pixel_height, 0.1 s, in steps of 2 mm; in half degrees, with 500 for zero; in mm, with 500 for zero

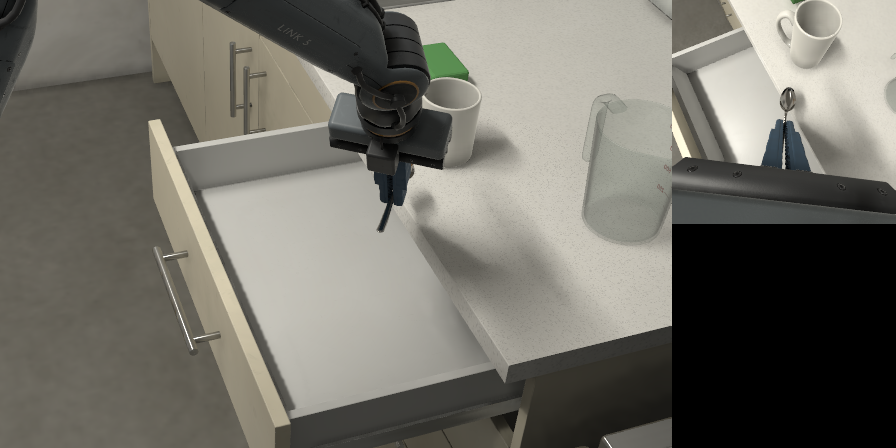R 110 824 1075, 11 91 41, 96 0 -27, 5. Camera 1794, 3 63 77, 100 -5 0

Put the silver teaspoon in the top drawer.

R378191485499530500495
